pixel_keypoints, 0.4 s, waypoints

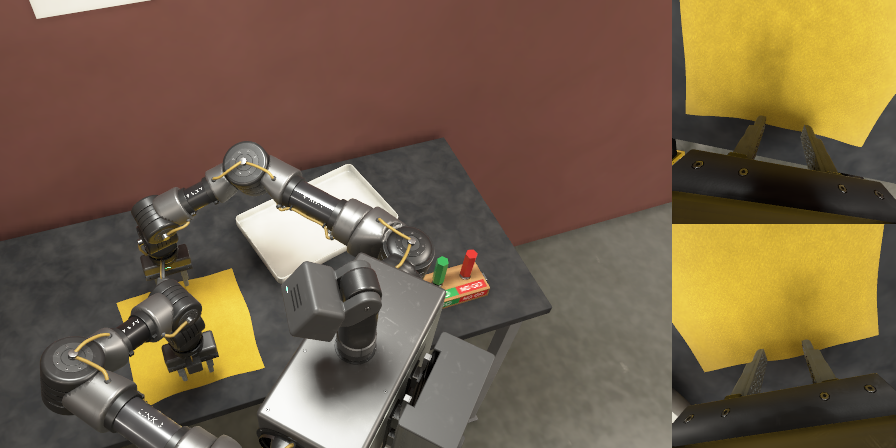R -409 151 1601, -3 62 78, -93 27 -24, 50. L -318 337 1458, -1 62 78, 93 -27 23, 50. Base. Camera 1402, 2 -62 -78

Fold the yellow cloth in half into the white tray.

R331558517 L355690519 B500500500
